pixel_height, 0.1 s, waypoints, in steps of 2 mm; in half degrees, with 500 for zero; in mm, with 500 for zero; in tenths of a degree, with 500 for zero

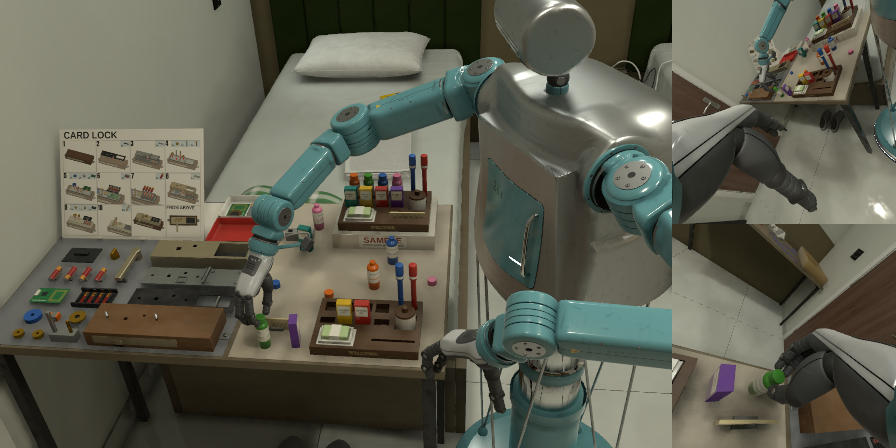R -250 969 1125, 0 100 0, -59 0 -81, 23, tips 15 28 124, 24 66 125, 6 66 125. L 125 810 743, 0 100 0, 72 0 -69, 96, tips 15 12 123, 21 -106 124, 4 -106 125. Base. Camera 1854, -5 55 83, 100 9 0

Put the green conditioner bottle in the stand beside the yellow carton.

R259315441500500499492t500505500i500496500m500495500 L465385523500499500500 B500500500
